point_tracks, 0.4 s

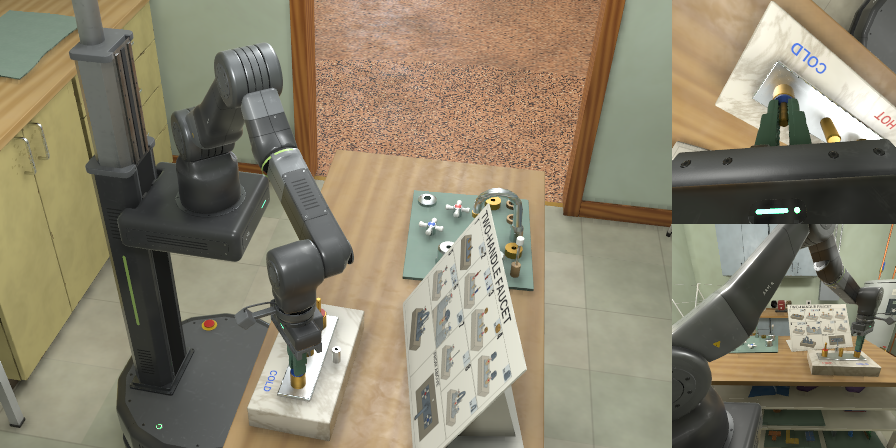R -68 248 1433, 0 79 61, -45 -54 71, 9. Base. Camera 1171, 0 -79 -61
0: (294.1, 314.3, 1.360)
1: (299.8, 369.3, 1.422)
2: (293.0, 358.5, 1.443)
base: (0.000, 0.000, 0.000)

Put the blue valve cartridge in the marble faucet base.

0: (294.1, 315.0, 1.360)
1: (301.5, 372.4, 1.418)
2: (291.5, 356.7, 1.448)
